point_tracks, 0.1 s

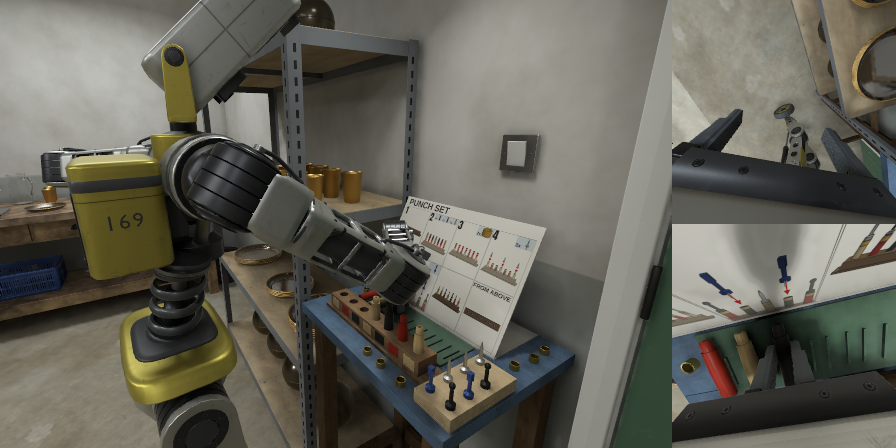R 164 220 907, 8 95 31, 51 23 -83, 20. L -449 50 1076, 1 96 28, 100 1 -8, 110. Base. Camera 482, -2 -96 -28
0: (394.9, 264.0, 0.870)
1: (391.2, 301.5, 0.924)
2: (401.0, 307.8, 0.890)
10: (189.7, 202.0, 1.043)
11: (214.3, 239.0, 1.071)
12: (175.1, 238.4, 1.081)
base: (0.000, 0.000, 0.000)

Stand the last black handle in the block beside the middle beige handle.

0: (395.0, 263.3, 0.870)
1: (393.6, 302.4, 0.915)
2: (398.5, 305.5, 0.898)
